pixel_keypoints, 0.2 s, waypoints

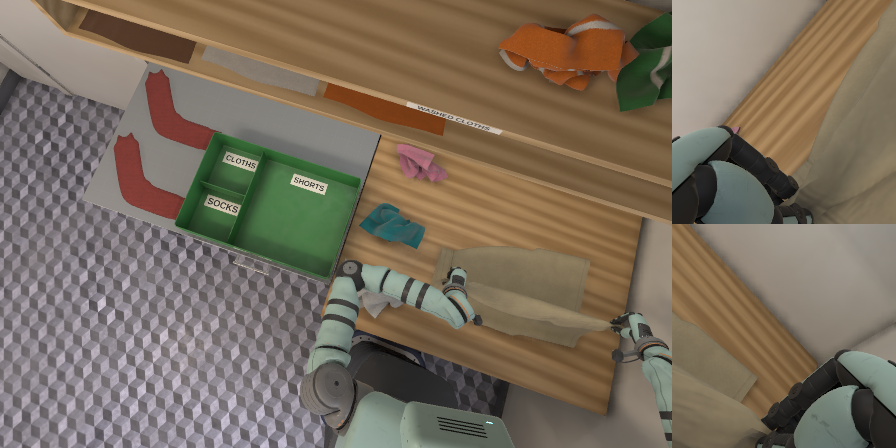R 755 269 1052, 0 20 98, 35 -92 19, 0, tips 12 28 105, 18 39 105, 4 42 106. L 350 171 1176, 0 21 98, -36 91 -19, 1, tips 14 -30 105, 18 -44 106, 2 -43 104. Base. Camera 2073, 0 -21 -98

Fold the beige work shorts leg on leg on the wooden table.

R811650500776650500777643499t505533484i496480489m501488493 L627579500613586500614580499t504466482i497524487m502508495 B500500500
